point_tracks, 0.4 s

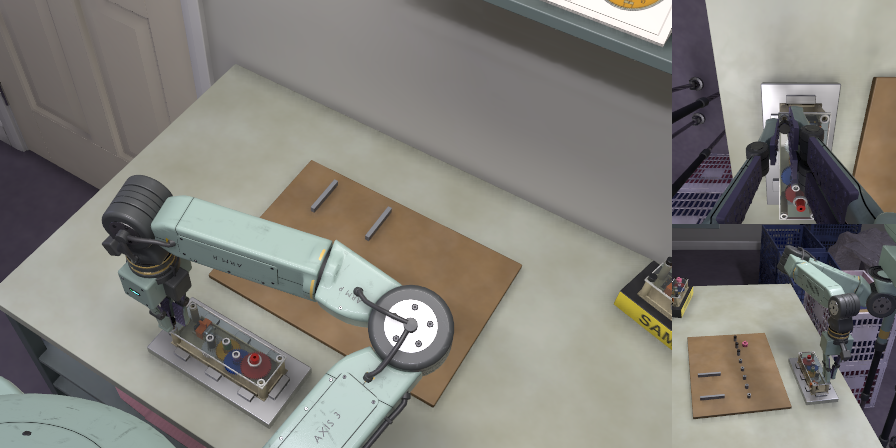R -242 134 1221, 0 61 80, 55 -66 51, 9. Base. Camera 1148, 1 -61 -80
0: (155.0, 268.9, 1.125)
1: (162.2, 322.7, 1.213)
2: (175.2, 308.3, 1.228)
base: (0.000, 0.000, 0.000)

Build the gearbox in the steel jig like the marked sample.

0: (155.8, 271.6, 1.130)
1: (164.9, 322.7, 1.221)
2: (173.8, 312.8, 1.231)
